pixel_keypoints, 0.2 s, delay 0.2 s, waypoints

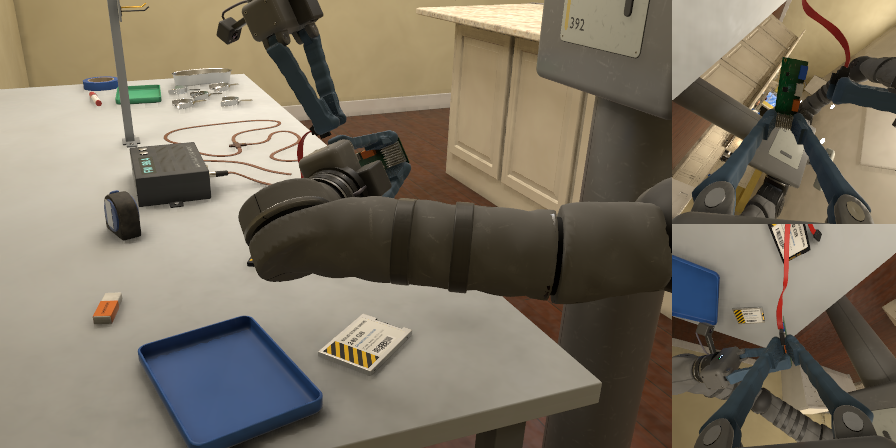R -9 -131 829, 41 89 18, 42 -36 83, 4. L 64 -81 801, 42 -35 84, -41 -90 -17, 24. Camera 439, 0 -92 -40

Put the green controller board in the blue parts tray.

R457226503494362505500356501 L509431498546376501553399495
